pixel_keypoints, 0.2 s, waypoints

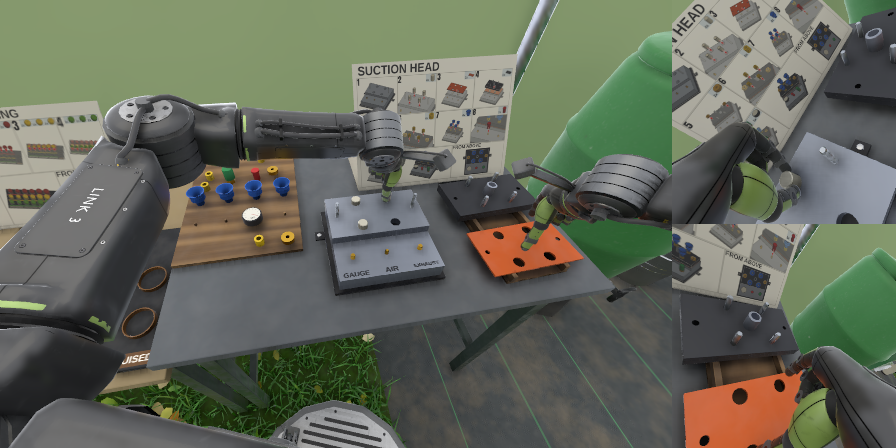R 392 6 553, -1 64 77, 53 -65 55, 59, tips 15 -4 124, 15 98 125, 6 44 74, -10 40 66, -21 39 60. L 116 -71 622, -1 65 76, -36 70 -61, 6, tips 16 -32 124, 17 -61 125, 7 -45 63, -10 -43 56, -22 -42 51. Base. Head 10 49. Camera 506, 0 -66 -75

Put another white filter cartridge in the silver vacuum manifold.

Rt500500500i500500500m500500500r500501500l501500500 L559386507549458509550450503t502485495i501515495m500500500r500501501l500500500 B500500500
